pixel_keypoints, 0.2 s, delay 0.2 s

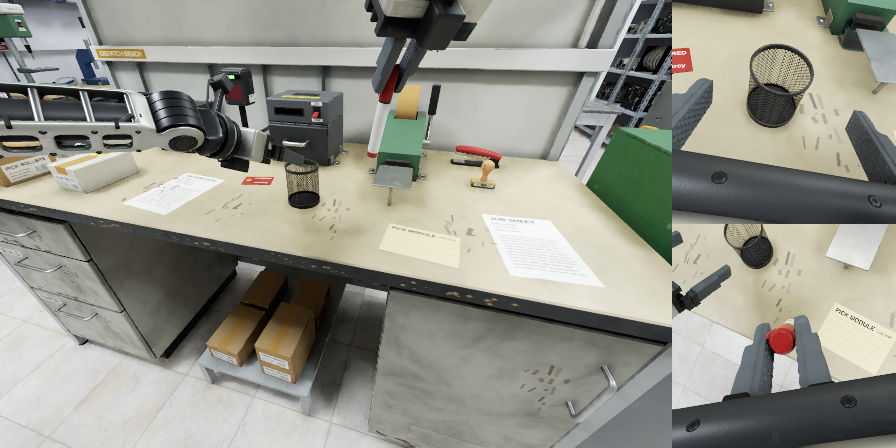R 71 -190 364, -22 36 91, 94 -15 29, 18. L -126 -138 552, 41 -2 91, 89 25 -39, 110. Camera 346, 0 -83 -56

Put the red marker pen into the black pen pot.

R624116500563275488576278471 L403400574470425561421409557
